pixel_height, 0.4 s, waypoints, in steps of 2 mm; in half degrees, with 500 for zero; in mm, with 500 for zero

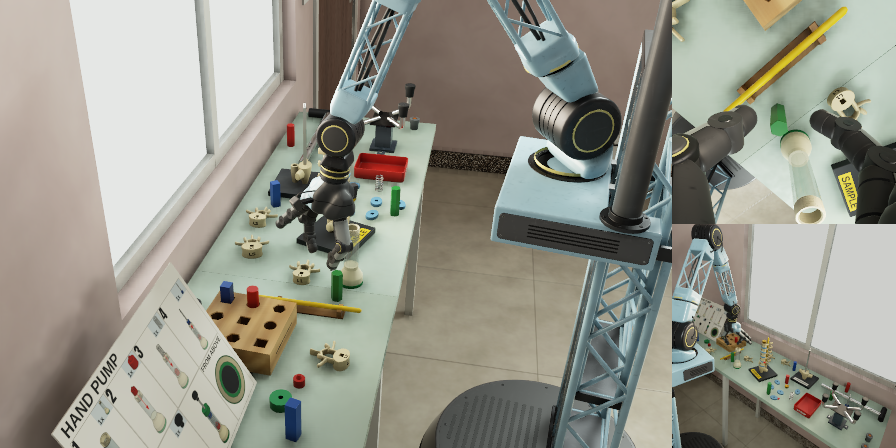R -16 873 1358, -12 99 -3, -59 -5 81, 49, tips 0 -37 176, 30 123 158, 0 35 178, -30 124 158. Camera 1815, 1 51 86, 100 -2 0

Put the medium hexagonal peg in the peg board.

R337257455506490492501t500500500i500501500m500500500r500501499
